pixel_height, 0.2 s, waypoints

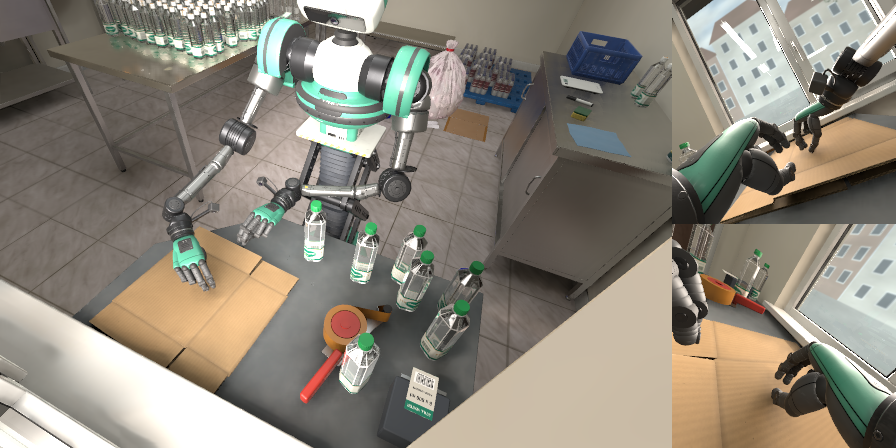R -287 761 491, 30 89 -33, 37 -43 -83, 13, tips 17 33 124, 24 61 126, 6 61 125, -10 40 66, -21 39 59. L -203 722 618, -44 66 -61, 19 73 65, 25, tips 18 -35 121, 23 -75 125, 7 -75 125, -10 -41 66, -21 -39 60. Base. Camera 792, 6 72 70, 100 -8 0

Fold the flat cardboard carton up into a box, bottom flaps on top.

R210283015502500500530t502470502i500501500m500500500r500500500l500500500 L249243040509503495516t497516503i500500500m500500500r500500500l500500500 B499500500
